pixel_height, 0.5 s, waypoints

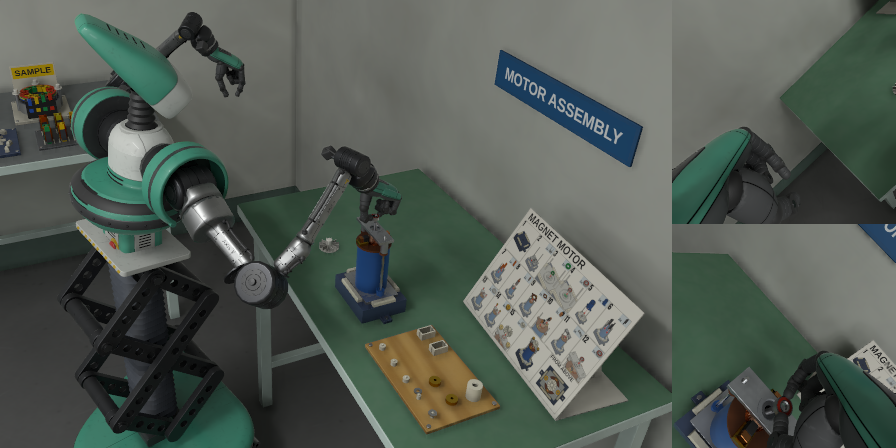R 127 918 1447, -2 100 -1, 76 2 64, 9, tips 18 30 107, 18 62 108, 6 45 63, -10 43 56, -22 42 51. L -276 822 1970, -1 100 0, -97 -1 -26, 8, tips 15 -31 124, 15 -63 126, 7 -44 74, -10 -40 66, -22 -39 59. Base. Camera 1161, 2 54 84, 100 -3 0

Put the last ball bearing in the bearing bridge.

R375223230501501501491t500504497i501493497m500499501r500500500l500500500 L231091338500500500499t500500500i500501499m500500500r500500500l500500499 B500500500
